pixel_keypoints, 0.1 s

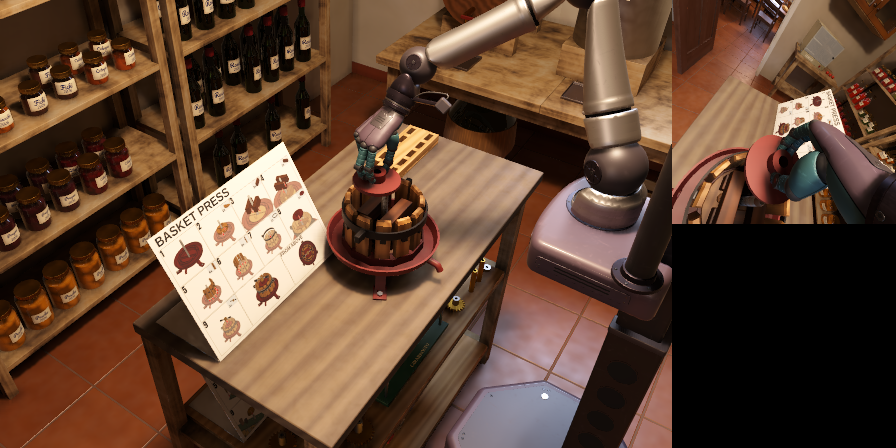R 89 -111 1422, -1 76 64, -76 41 -50, 28, tips 16 27 124, 23 70 125, 6 69 125, -10 43 56, -22 41 51. Base. Camera 1119, 0 -76 -65

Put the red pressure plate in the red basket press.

R552342526554408522543417527t502534486i498480494m500483493r500500500l500501500 B500500500
